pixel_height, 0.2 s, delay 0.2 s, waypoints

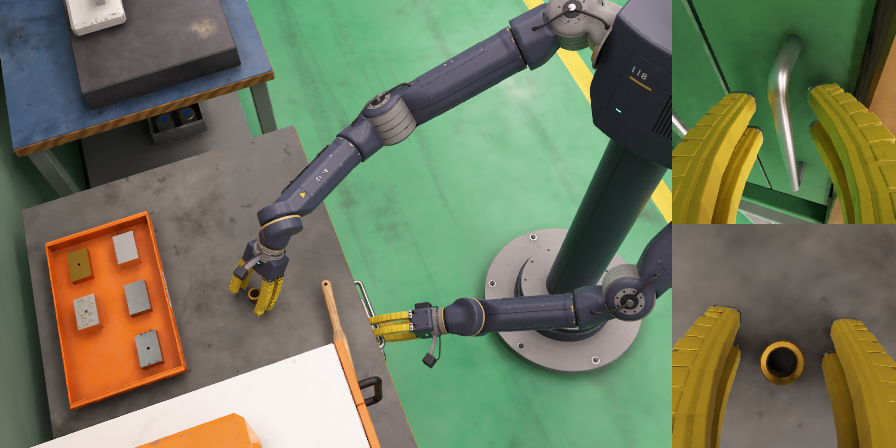R -308 1554 652, -39 82 -42, -73 0 69, 63. L -19 1671 609, -95 32 1, -32 -94 -11, 37. Camera 1726, -6 88 48, 100 7 0

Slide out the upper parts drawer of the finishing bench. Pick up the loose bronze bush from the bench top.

R249298172500500501460 L374329056500500500463
